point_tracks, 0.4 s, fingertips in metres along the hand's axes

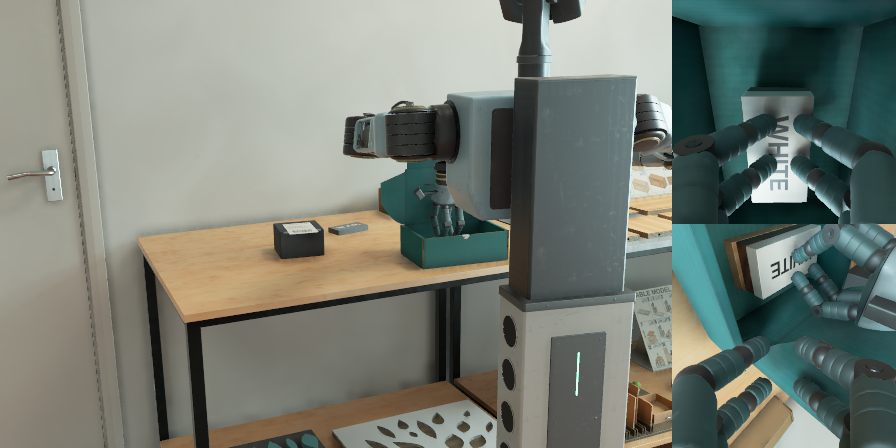R 401 -59 1985, -74 56 37, -67 -66 -34, 18, tips 19 -18 131, 19 16 131, -19 15 131, -19 -18 131. L 286 26 1947, 2 97 24, -27 -22 94, 11, tips 18 14 129, 19 -13 129, -19 -13 129, -19 13 129. Base. Camera 545, -3 -97 -23
0: (525.0, 174.1, 1.940)
1: (491.3, 205.4, 1.991)
2: (482.7, 195.7, 1.978)
3 thumb: (0.019, -0.018, 0.131)
4 index: (0.019, 0.016, 0.131)
5 middle: (-0.019, 0.015, 0.131)
6 ring: (-0.019, -0.018, 0.131)
10: (446.3, 187.5, 1.919)
11: (443.1, 231.6, 1.962)
12: (448.0, 234.4, 1.932)
13 thumb: (0.018, 0.014, 0.129)
14 index: (0.019, -0.013, 0.129)
15 middle: (-0.019, -0.013, 0.129)
16 ring: (-0.019, 0.013, 0.129)
base: (0.000, 0.000, 0.000)

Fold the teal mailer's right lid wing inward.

0: (500.0, 174.9, 1.968)
1: (467.7, 206.1, 2.019)
2: (458.4, 195.8, 2.005)
4 index: (0.019, 0.019, 0.131)
5 middle: (-0.019, 0.019, 0.131)
10: (445.7, 190.9, 1.921)
11: (442.1, 234.6, 1.967)
12: (448.4, 238.2, 1.930)
13 thumb: (0.018, 0.017, 0.131)
14 index: (0.019, -0.018, 0.131)
15 middle: (-0.019, -0.018, 0.131)
16 ring: (-0.019, 0.017, 0.131)
